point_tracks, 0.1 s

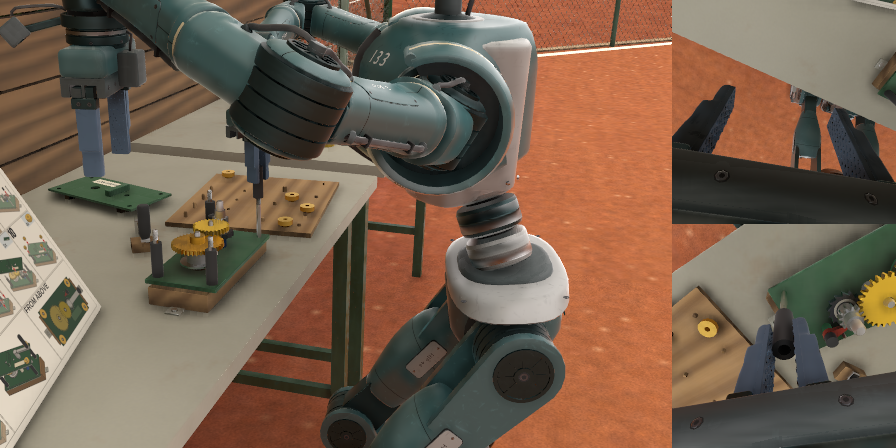R -134 -86 1366, -2 93 36, -51 30 -80, 17. L -252 -78 878, -2 94 35, 6 -35 93, 80. Base. Camera 559, 2 -94 -35
0: (255.6, 104.1, 1.323)
1: (263.2, 170.4, 1.381)
2: (250.6, 175.7, 1.351)
10: (97.2, 42.3, 0.835)
11: (121.0, 141.0, 0.924)
12: (91.3, 165.5, 0.831)
base: (0.000, 0.000, 0.000)

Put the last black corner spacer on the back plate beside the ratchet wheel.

0: (255.8, 109.9, 1.326)
1: (260.5, 177.0, 1.377)
2: (253.7, 179.9, 1.361)
